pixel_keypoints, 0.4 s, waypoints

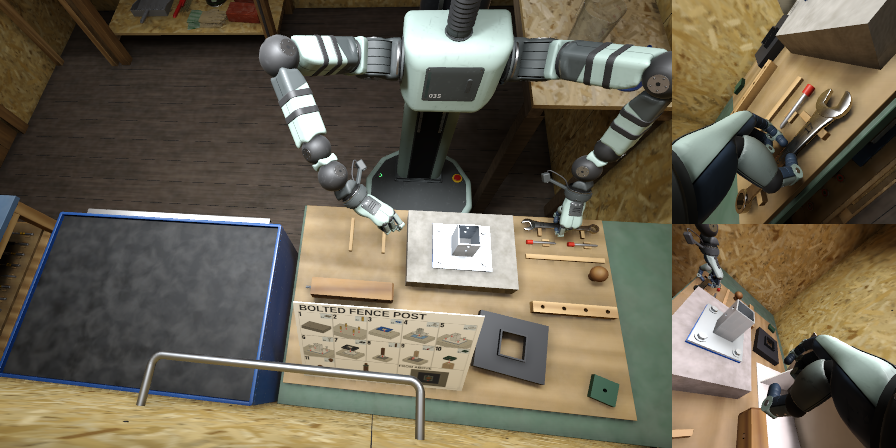R 135 6 972, 36 53 76, 73 34 -59, 20, tips 14 17 90, 14 62 92, 5 36 62, -8 34 56. L 656 10 1144, 8 39 92, 13 -92 38, 7, tips 14 -24 91, 15 -50 92, 5 -37 53, -9 -36 47. Base. Camera 1136, -9 -38 -92

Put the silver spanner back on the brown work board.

R539461500546499498557505502t500500500i500500500m500500500r500500499 L737478501717495502717511499t500502500i500498500m500500500r500500500 B500500500
